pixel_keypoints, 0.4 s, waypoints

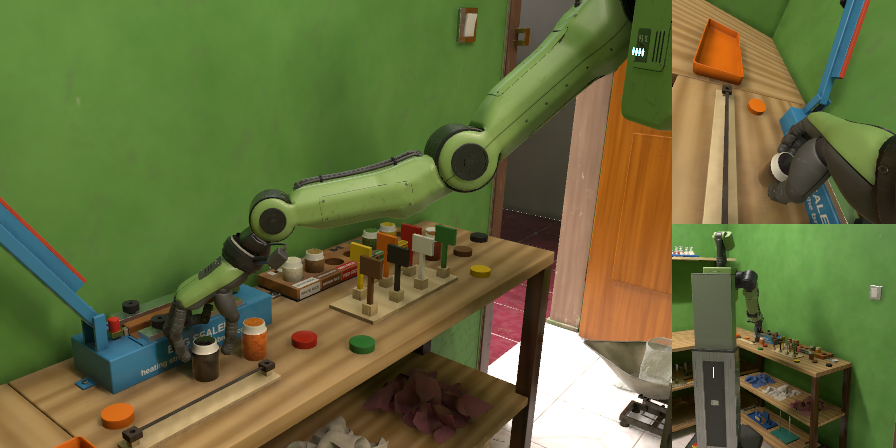R -193 183 974, -1 95 30, -98 5 -19, 43, tips 15 17 124, 24 75 125, 7 75 126, -10 41 66. Base. Camera 1320, 1 -95 -30

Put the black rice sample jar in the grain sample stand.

R365572501387683500352688502t500504500i500492500m500494500r500500500
